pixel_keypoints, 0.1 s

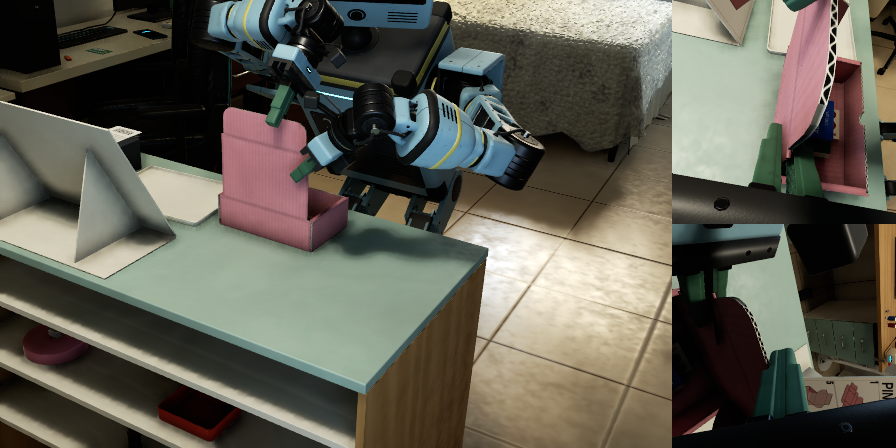R -111 -187 1445, -39 90 -19, -36 -34 -87, 0. L -65 -92 1478, -62 46 64, 53 -36 77, 6. Base. Camera 726, 3 -90 -44

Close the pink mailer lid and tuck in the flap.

R469258512446348514440339511 L503375501466424499461429503 B500500500
